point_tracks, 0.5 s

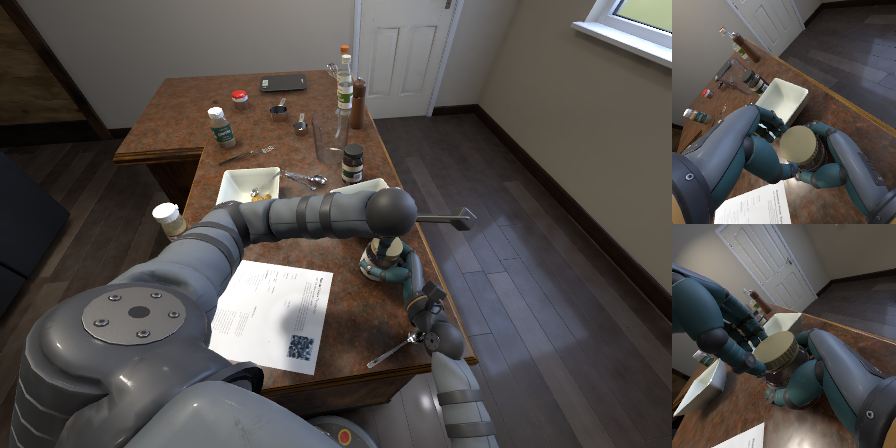R 86 67 596, -77 -28 57, 60 -61 52, 57, tips 18 10 124, 21 82 125, 4 82 125, -12 85 122, -27 82 109. L 90 33 546, 0 65 76, -6 76 -64, 51, tips 13 -15 124, 20 -81 125, 4 -80 125, -12 -77 122, -27 -79 109. Camera 1470, 0 -65 -76
0: (425.7, 273.5, 0.528)
1: (364.2, 264.8, 0.576)
2: (382.5, 241.6, 0.616)
3: (0.018, 0.010, 0.124)
4: (0.021, 0.082, 0.125)
5: (0.004, 0.082, 0.125)
6: (-0.012, 0.085, 0.122)
7: (-0.027, 0.082, 0.109)
10: (387.8, 197.0, 0.454)
11: (380.0, 253.9, 0.523)
12: (378.5, 225.9, 0.569)
13: (0.013, -0.015, 0.124)
14: (0.020, -0.081, 0.125)
15: (0.004, -0.080, 0.125)
16: (-0.012, -0.077, 0.122)
17: (-0.027, -0.079, 0.109)

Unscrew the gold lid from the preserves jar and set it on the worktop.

0: (424.2, 274.2, 0.529)
1: (362.5, 266.1, 0.577)
2: (382.1, 241.4, 0.619)
3: (0.018, 0.007, 0.124)
4: (0.021, 0.084, 0.125)
5: (0.004, 0.085, 0.125)
6: (-0.012, 0.088, 0.122)
7: (-0.027, 0.085, 0.109)
10: (389.9, 193.2, 0.446)
11: (381.7, 252.5, 0.513)
12: (379.7, 222.6, 0.562)
13: (0.013, -0.012, 0.124)
14: (0.020, -0.085, 0.125)
15: (0.004, -0.083, 0.125)
16: (-0.012, -0.080, 0.122)
17: (-0.027, -0.083, 0.109)
